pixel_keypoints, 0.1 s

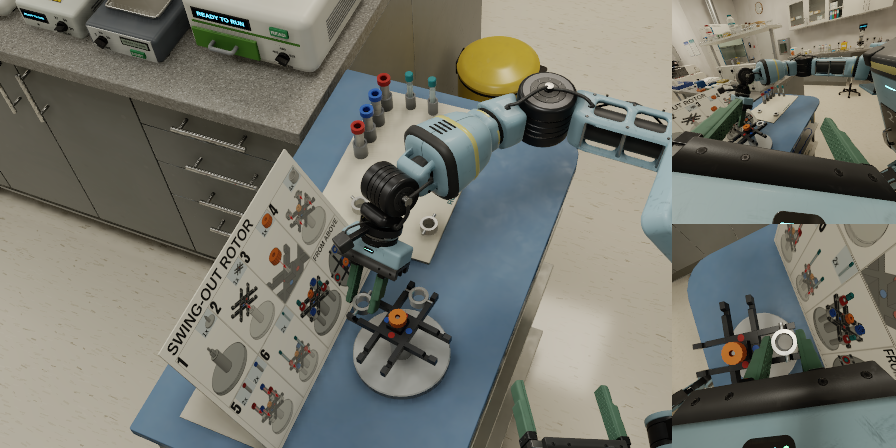R 45 127 1469, -19 87 46, -82 -39 41, 33. L 289 218 1130, -9 -76 64, 96 10 26, 110. Base. Camera 2296, -11 -58 -81

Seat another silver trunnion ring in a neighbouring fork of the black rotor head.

R542526508538627509516609506 L748872500 B500500500
